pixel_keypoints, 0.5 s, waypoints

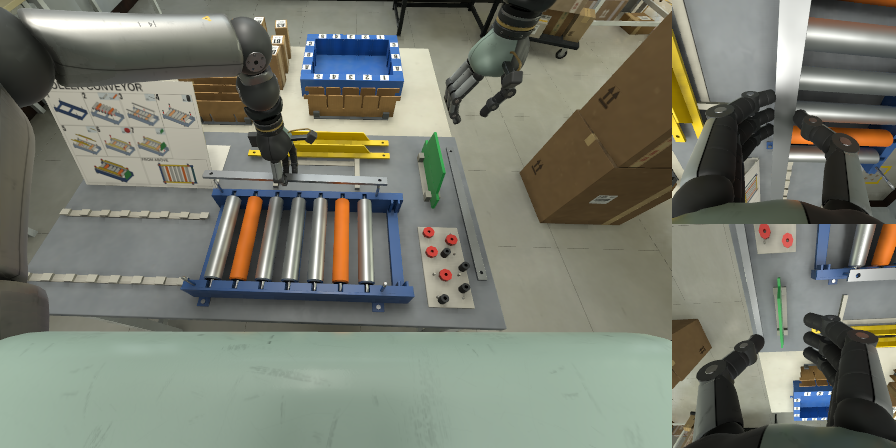R 283 -241 554, 0 49 87, -100 0 0, 45, tips 0 -32 145, 23 31 146, 0 31 146, -23 31 146. L -133 -127 683, 4 52 85, -3 85 -52, 19, tips 0 19 145, 23 -17 147, 0 -17 147, -23 -17 146. Base. Head 0 60. Camera 679, 0 -50 -87

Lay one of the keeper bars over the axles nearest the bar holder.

R664237499649328500615328500t500500500i500500500m500500500r500500500 L437376512448434517449424505t500484494i500509497m500509497r500508497 B500500500
